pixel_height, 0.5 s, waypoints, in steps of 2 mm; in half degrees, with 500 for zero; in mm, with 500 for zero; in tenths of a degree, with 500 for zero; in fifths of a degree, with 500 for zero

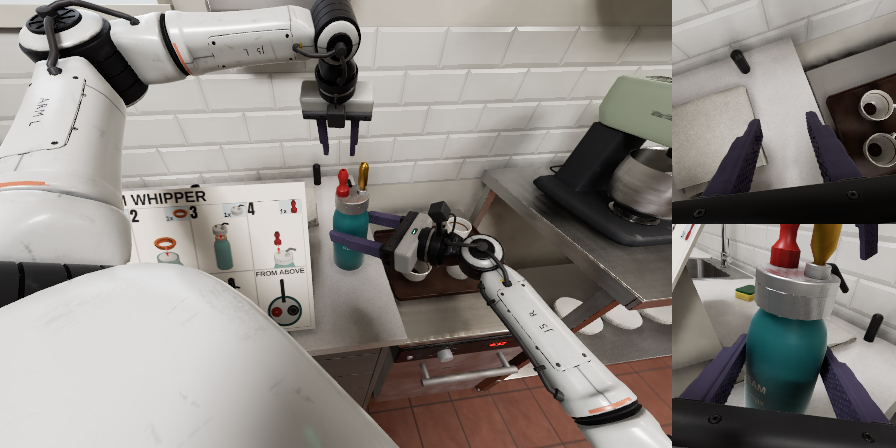R 24 346 389, -81 21 54, 56 0 83, 78. L 8 236 541, 4 86 50, 100 0 -8, 52. Base. Head 43 41. Camera 1366, 0 66 75, 100 0 0

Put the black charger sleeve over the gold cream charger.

R346224510500500500489 L324153533503496498509 B500500500
